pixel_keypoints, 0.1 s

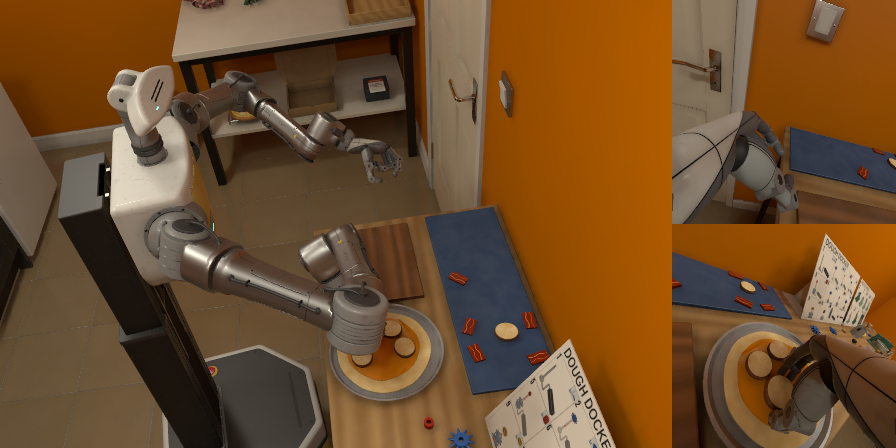R 73 251 1572, 13 70 70, 72 42 -55, 50, tips 13 16 134, 26 82 135, 7 83 135, -11 43 68. L 147 -127 1816, 40 92 -7, -90 37 -23, 17, tips 16 -27 123, 18 -74 124, 7 -47 80, -11 -43 71. Base. Camera 1330, -12 -71 -70

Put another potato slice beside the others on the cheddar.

R524615508520652504537669510t500504500i500498500m500499500r500500500 L534373500546433501556428500t500500500i499500500m499500500r500500500 B500500500
